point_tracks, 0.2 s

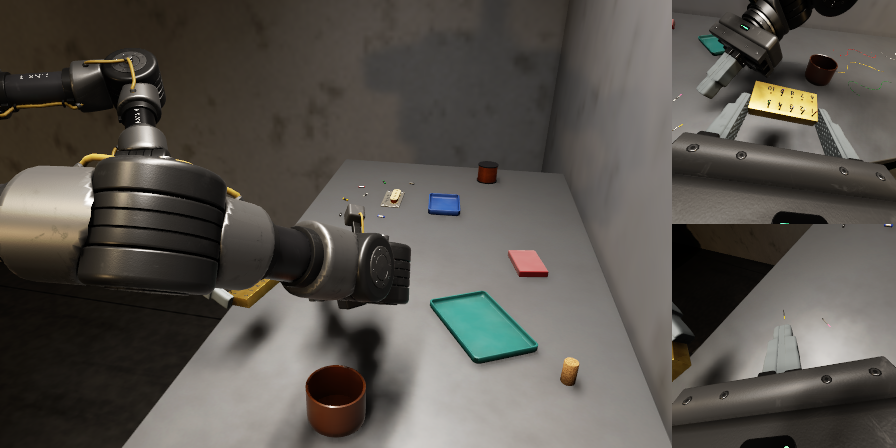R -21 87 828, -37 12 92, 90 -20 38, 0. L -131 83 744, 82 50 -27, -51 42 -75, 80. Camera 472, -1 -91 -42
0: (351.8, 274.6, 0.717)
1: (316.5, 278.5, 0.824)
2: (327.9, 275.5, 0.832)
10: (182.6, 238.5, 0.777)
11: (220.9, 299.2, 0.707)
12: (265.2, 264.1, 0.782)

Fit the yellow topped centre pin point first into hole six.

0: (344.0, 271.4, 0.743)
1: (307.8, 276.4, 0.847)
2: (323.8, 272.2, 0.859)
10: (182.1, 238.0, 0.777)
11: (222.9, 296.4, 0.710)
12: (262.9, 264.9, 0.778)
